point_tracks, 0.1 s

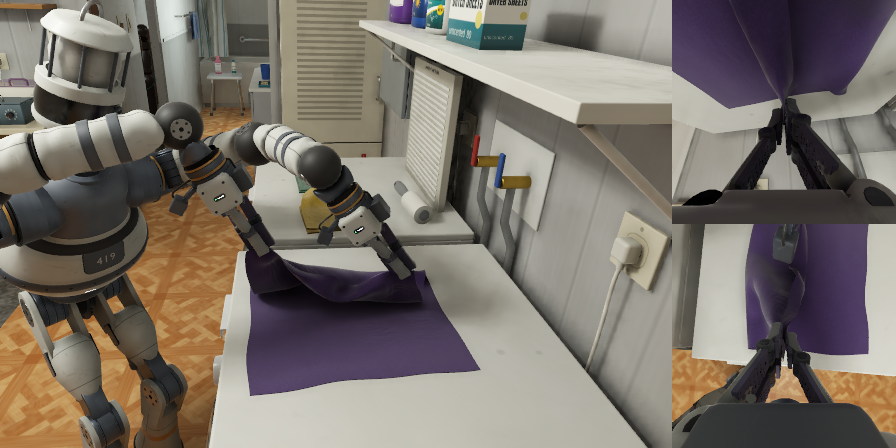R -129 33 799, 43 76 49, 19 46 -87, 5. L 114 77 831, 60 73 33, 10 -48 87, 2. Camera 1375, 3 -90 -44
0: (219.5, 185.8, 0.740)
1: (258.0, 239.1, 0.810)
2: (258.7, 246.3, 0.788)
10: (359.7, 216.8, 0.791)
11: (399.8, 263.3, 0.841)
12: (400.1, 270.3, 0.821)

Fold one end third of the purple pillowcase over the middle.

0: (223.4, 164.4, 0.751)
1: (258.5, 220.5, 0.820)
2: (259.0, 225.9, 0.803)
10: (366.8, 192.8, 0.801)
11: (407.6, 236.3, 0.855)
12: (409.6, 241.8, 0.837)
